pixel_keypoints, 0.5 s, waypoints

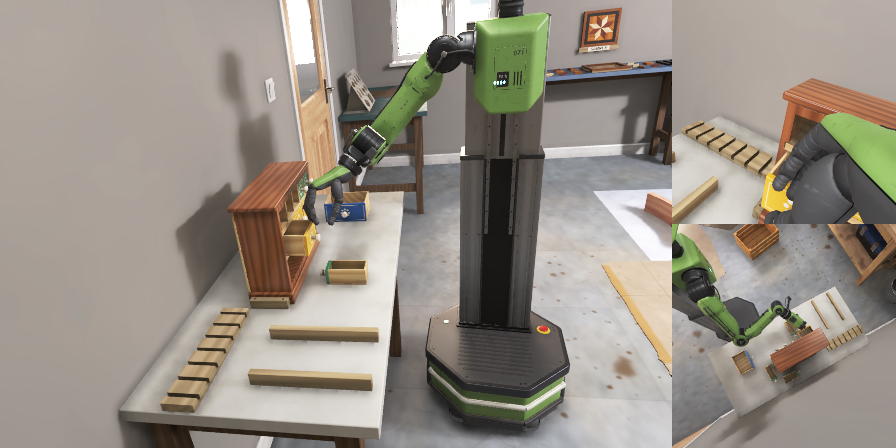R -30 -11 1100, -4 100 1, -100 -4 -6, 20, tips 15 29 124, 21 64 126, 4 64 126, -13 64 122. Base. Camera 663, -11 -90 -42

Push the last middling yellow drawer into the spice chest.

R504442509514513509502515509t500500500i499501500m500500500r500500499 B500500500
